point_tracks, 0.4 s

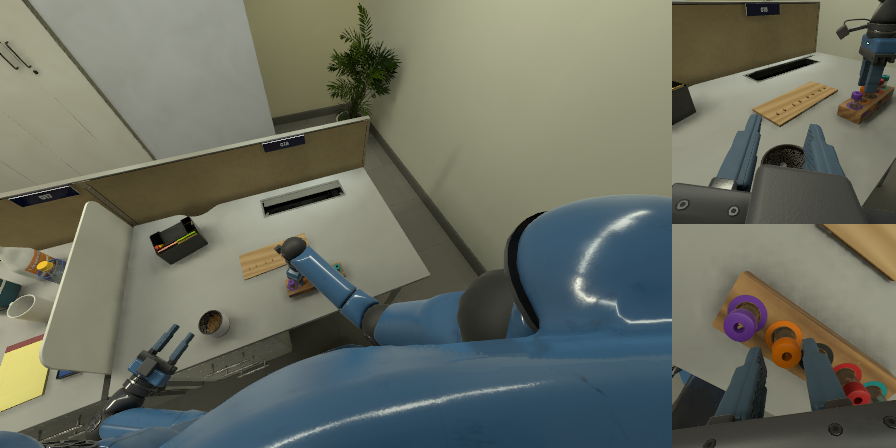R -124 201 877, 0 56 83, 41 -76 51, 36. L -456 323 686, 39 -70 61, 90 44 -7, 42. Base. Camera 922, 0 -56 -83
0: (297.9, 262.8, 0.777)
1: (298.6, 282.7, 0.862)
2: (305.7, 269.8, 0.891)
10: (145.1, 376.6, 0.614)
11: (189.8, 337.1, 0.684)
12: (171.9, 327.2, 0.688)
base: (0.000, 0.000, 0.000)

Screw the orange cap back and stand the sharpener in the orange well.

0: (295.2, 254.4, 0.725)
1: (296.2, 276.5, 0.810)
2: (303.8, 263.0, 0.839)
10: (145.1, 376.7, 0.613)
11: (189.8, 337.2, 0.684)
12: (171.8, 327.3, 0.688)
